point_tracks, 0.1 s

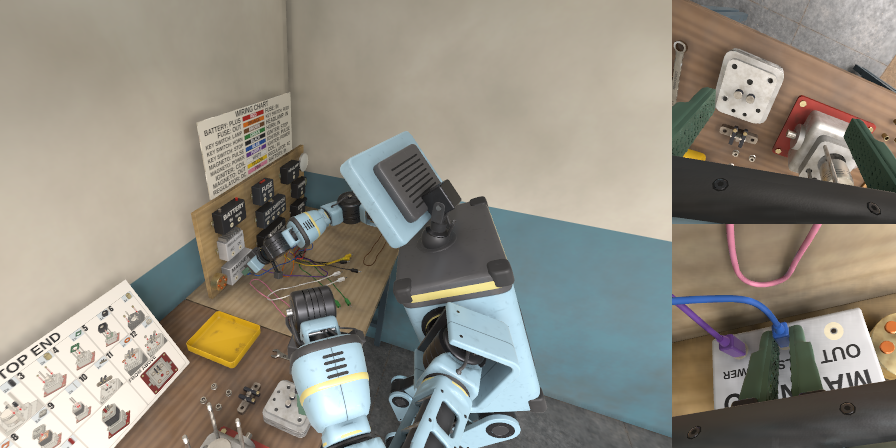R -335 175 1269, -65 48 58, -37 47 -80, 11. L -49 325 698, -4 86 52, -20 50 -84, 110. Base. Camera 870, 4 -85 -52
0: (262.8, 255.8, 1.199)
1: (248.2, 267.1, 1.281)
2: (243.5, 271.8, 1.256)
10: (311.3, 340.9, 0.636)
11: (302.3, 410.5, 0.643)
12: (318.8, 354.1, 0.753)
base: (0.000, 0.000, 0.000)

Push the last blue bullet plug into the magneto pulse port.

0: (263.2, 255.8, 1.197)
1: (249.9, 266.3, 1.286)
2: (242.8, 273.3, 1.249)
10: (311.6, 341.1, 0.636)
11: (302.5, 410.8, 0.643)
12: (319.1, 354.3, 0.753)
